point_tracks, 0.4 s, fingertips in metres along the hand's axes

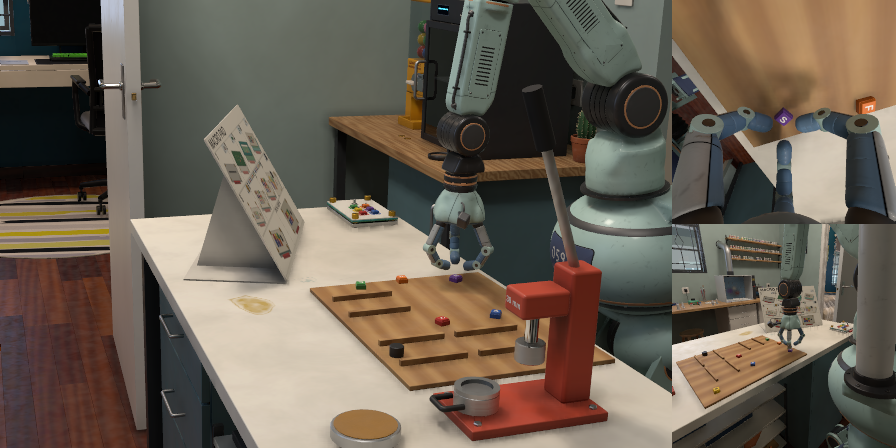R 222 80 1840, -2 96 27, -85 -16 51, 29, tips 0 -22 133, 19 11 132, -19 11 132. Base. Camera 590, 2 -96 -26
0: (458.3, 203.5, 1.808)
1: (467.2, 268.9, 1.828)
2: (443.2, 264.2, 1.853)
3 thumb: (0.000, -0.022, 0.133)
4 index: (0.019, 0.011, 0.132)
5 middle: (-0.019, 0.011, 0.132)
base: (0.000, 0.000, 0.000)

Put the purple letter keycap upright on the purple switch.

0: (458.4, 211.2, 1.812)
1: (466.9, 276.4, 1.832)
2: (442.6, 271.5, 1.856)
3 thumb: (0.000, -0.023, 0.132)
4 index: (0.019, 0.012, 0.133)
5 middle: (-0.020, 0.011, 0.132)
